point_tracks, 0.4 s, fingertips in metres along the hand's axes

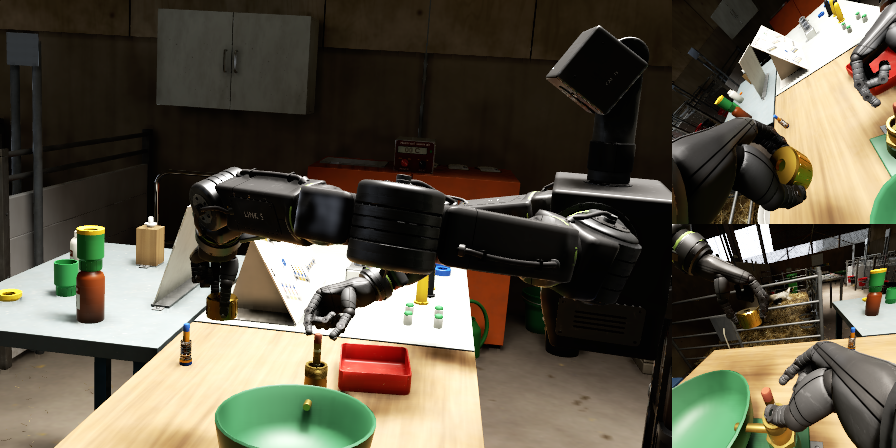R -22 169 1190, -31 74 -60, -94 -12 33, 16, tips 13 20 104, 13 60 105, 5 37 63, -8 34 56, -18 33 50. L -170 119 1122, -6 98 19, 24 20 -95, 39, tips 13 -14 105, 20 -66 105, 5 -66 105, -8 -36 47, -18 -35 43. Base. Camera 1339, 6 -98 -18
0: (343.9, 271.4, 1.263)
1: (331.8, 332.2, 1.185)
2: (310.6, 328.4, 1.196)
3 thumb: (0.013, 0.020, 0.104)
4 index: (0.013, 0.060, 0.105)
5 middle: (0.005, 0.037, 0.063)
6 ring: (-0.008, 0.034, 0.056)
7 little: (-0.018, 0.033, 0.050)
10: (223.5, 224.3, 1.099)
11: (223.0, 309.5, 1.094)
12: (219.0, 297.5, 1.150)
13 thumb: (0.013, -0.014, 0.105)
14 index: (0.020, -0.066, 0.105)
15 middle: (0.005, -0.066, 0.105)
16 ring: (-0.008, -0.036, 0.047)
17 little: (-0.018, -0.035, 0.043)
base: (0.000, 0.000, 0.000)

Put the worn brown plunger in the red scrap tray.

0: (341.2, 280.0, 1.252)
1: (328.9, 341.9, 1.173)
2: (307.2, 337.9, 1.185)
3 thumb: (0.013, 0.019, 0.104)
5 middle: (0.005, 0.037, 0.062)
7 little: (-0.018, 0.033, 0.049)
10: (223.8, 223.8, 1.099)
11: (222.7, 307.4, 1.101)
12: (219.8, 298.5, 1.143)
13 thumb: (0.015, -0.033, 0.101)
14 index: (0.019, -0.057, 0.104)
15 middle: (0.006, -0.056, 0.103)
16 ring: (-0.008, -0.035, 0.047)
